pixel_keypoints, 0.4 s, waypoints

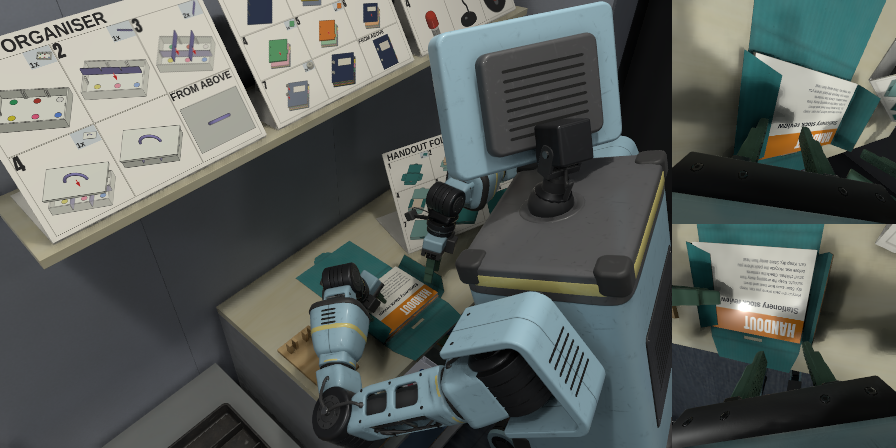R 244 122 1351, -7 87 50, 44 -42 79, 50. L 100 213 1337, 42 43 80, 58 -80 12, 44. Base. Camera 1063, -6 -77 -63

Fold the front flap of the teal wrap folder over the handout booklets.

R604522486597594488598569491 L520603502545609502530644501 B500500500
